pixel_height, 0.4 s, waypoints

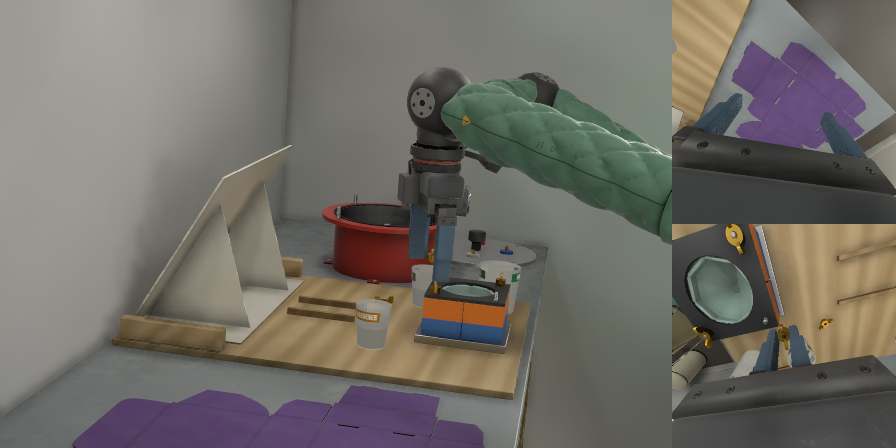R 196 440 1902, -1 100 0, -97 -1 23, 16. L 144 342 1427, 0 100 0, 19 0 -98, 110. Base. Camera 576, 1 21 98, 100 -7 0

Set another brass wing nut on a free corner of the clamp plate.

R443256134499498499484 L427259234500500500500 B500500500
